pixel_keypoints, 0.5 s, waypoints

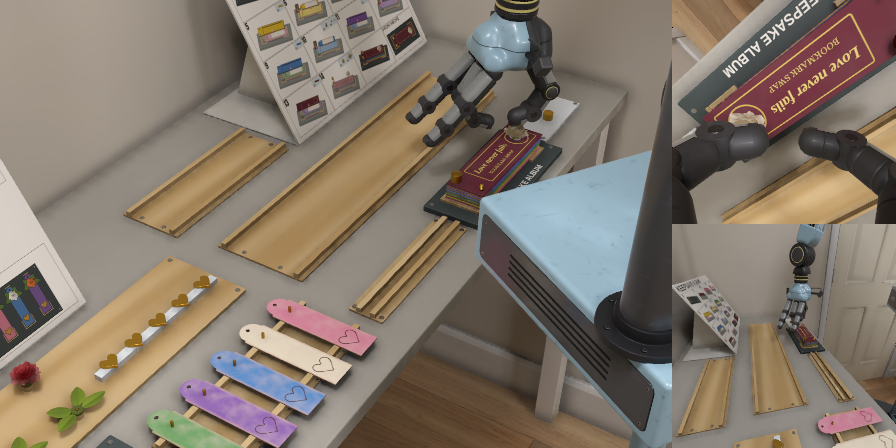R 243 -148 1504, -3 81 58, -96 14 -24, 22, tips 0 -24 158, 30 120 161, 0 21 160, -30 125 157. Camera 853, -1 -80 -60

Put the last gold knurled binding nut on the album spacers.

R715210569718318559690308576t500499500i500502498m500500500r500500500
